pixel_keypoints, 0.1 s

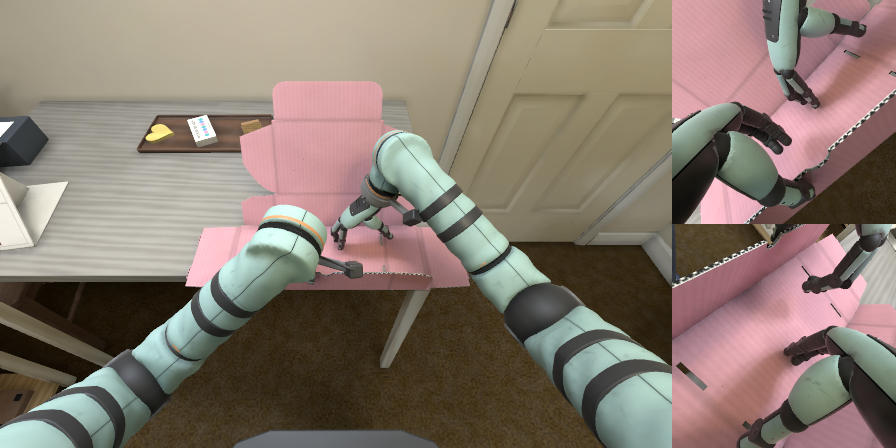R 56 31 616, 29 58 76, -96 19 22, 81, tips 13 -10 103, 18 89 104, 3 89 106. L -42 72 544, 0 68 73, 2 73 -68, 42, tips 13 -12 105, 17 -68 105, 4 -67 105. Base. Head 0 43. Camera 1334, 0 -61 -79

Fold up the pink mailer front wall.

R511469512552518507504533509t500500500i500500500m502507499 L471465547474558536476529520t502493500i500500500m500500500 B500500500
